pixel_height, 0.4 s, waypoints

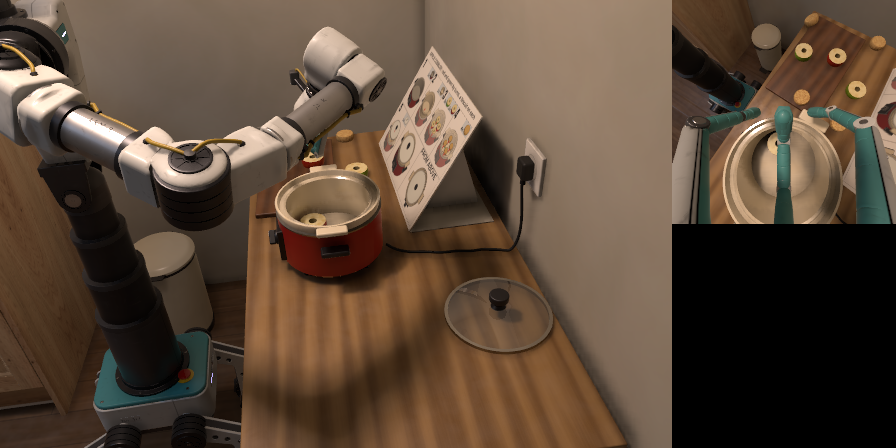R -122 615 1084, -29 89 36, 96 24 17, 79, tips 0 -47 200, 41 24 200, 38 -22 122. Camera 807, -5 58 81, 100 9 0

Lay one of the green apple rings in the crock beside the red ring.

R276153149498556498499i500500500m500501500
